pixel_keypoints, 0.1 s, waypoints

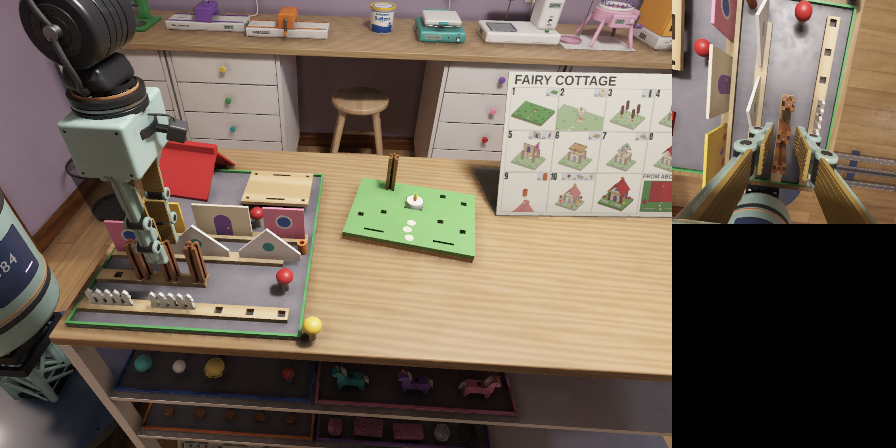R -291 28 677, -3 75 66, -6 65 -75, 35. Camera 578, 2 -75 -66

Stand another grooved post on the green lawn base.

R304439505331510505319545505
